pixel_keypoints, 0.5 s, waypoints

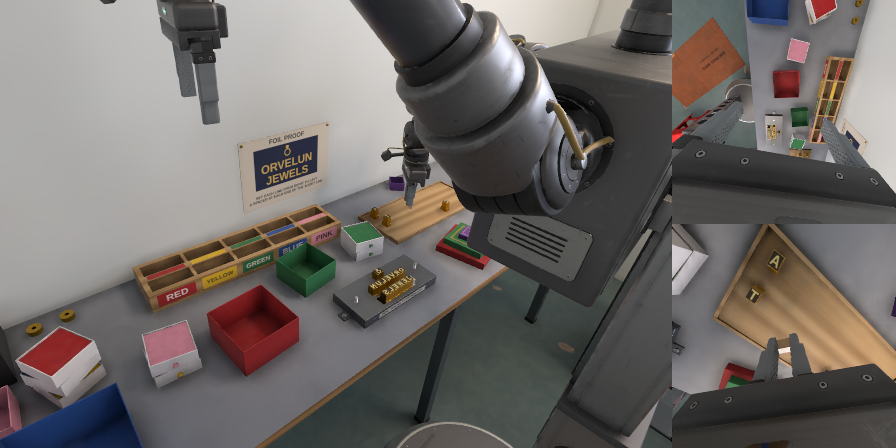R 220 -75 1248, -5 83 56, -4 -56 83, 17. L -184 -166 553, -4 83 55, -49 -50 71, 110. Base. Camera 703, 4 -83 -55

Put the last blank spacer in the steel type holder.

R567460339560521358557514347 L347163500 B500500500
